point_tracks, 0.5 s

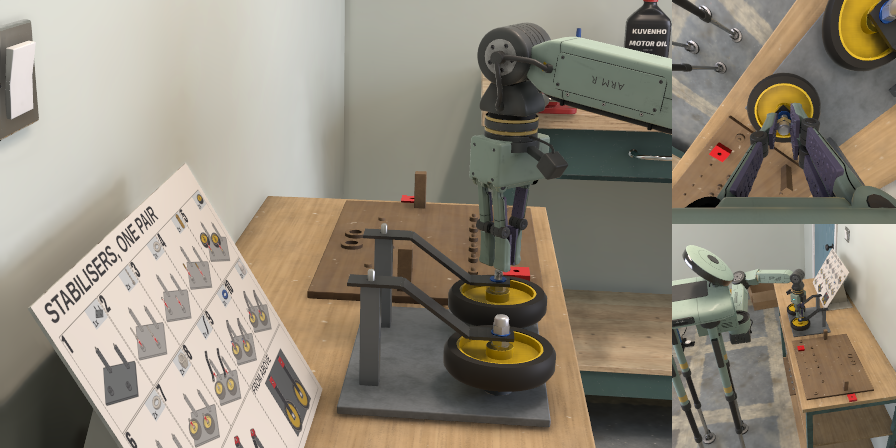R 209 34 1324, -1 95 30, -82 17 -54, 16. Base. Camera 551, 0 -95 -30
0: (508.4, 156.7, 1.288)
1: (513.7, 248.0, 1.334)
2: (492.3, 253.2, 1.315)
base: (0.000, 0.000, 0.000)

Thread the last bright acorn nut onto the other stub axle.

0: (508.0, 168.8, 1.293)
1: (510.9, 259.9, 1.337)
2: (494.0, 264.1, 1.321)
